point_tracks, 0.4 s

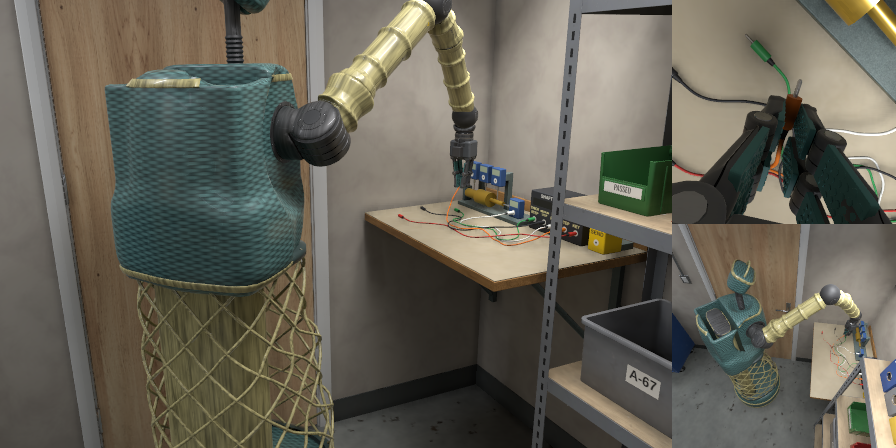R 444 -148 2074, 2 96 27, 74 17 -66, 11. Base. Camera 564, -2 -96 -28
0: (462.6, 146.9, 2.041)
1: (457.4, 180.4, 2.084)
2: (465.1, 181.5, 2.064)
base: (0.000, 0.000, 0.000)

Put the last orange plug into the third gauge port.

0: (477.6, 143.8, 2.027)
1: (474.2, 177.7, 2.068)
2: (477.7, 178.7, 2.050)
